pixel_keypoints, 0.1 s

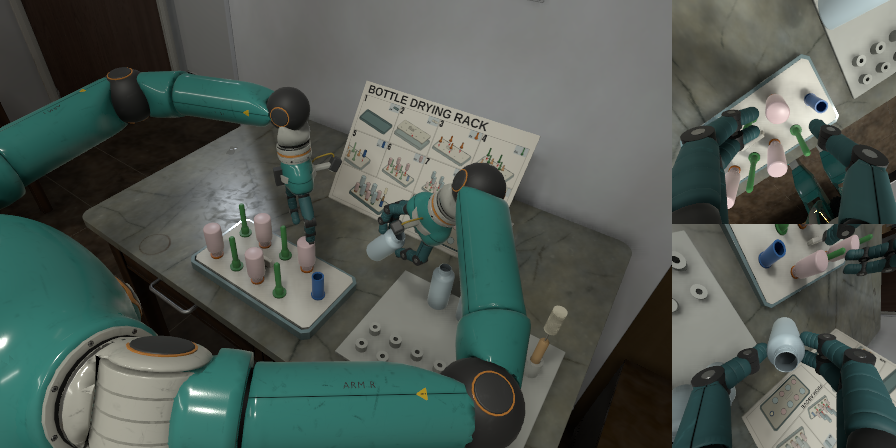R 109 28 865, -39 34 86, -40 -90 17, 32, tips 0 -25 145, 12 25 146, -12 24 146. L -59 3 910, 8 82 57, 28 52 -80, 55, tips 0 37 145, 12 -35 147, -12 -35 147. Base. Camera 1508, 1 -75 -66

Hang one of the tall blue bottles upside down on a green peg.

R596500486553531491546502480t500514495i500489496m500489497 L453406514474505485463484498t500502500i500498500m500498500 B500500500
